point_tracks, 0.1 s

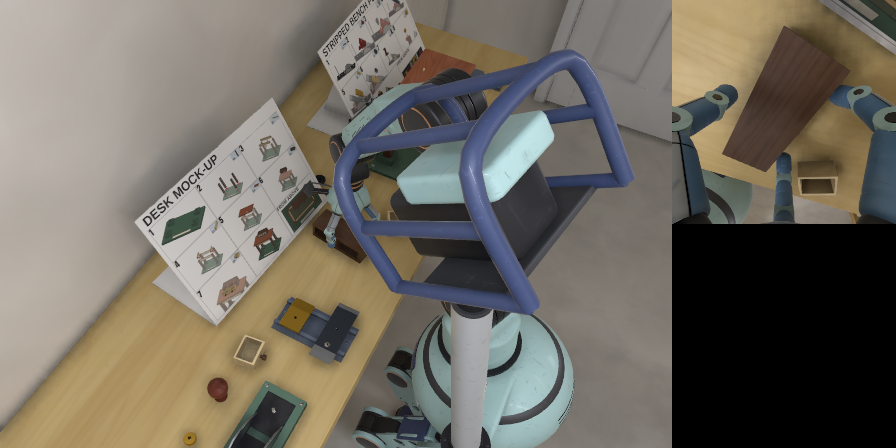R 24 9 1391, -4 65 76, 59 -60 54, 95, tips 0 -56 147, 48 28 146, -48 28 147. Base. Camera 1167, 1 -59 -80
0: (347.8, 191.6, 1.299)
1: (330.4, 242.0, 1.360)
2: (359.2, 212.2, 1.422)
3: (0.000, -0.056, 0.147)
4: (0.048, 0.028, 0.146)
5: (-0.048, 0.028, 0.147)
base: (0.000, 0.000, 0.000)

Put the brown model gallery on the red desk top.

0: (347.9, 191.6, 1.299)
1: (333.0, 239.4, 1.365)
2: (356.8, 214.7, 1.416)
3: (0.000, -0.044, 0.147)
4: (0.037, 0.022, 0.146)
5: (-0.038, 0.022, 0.147)
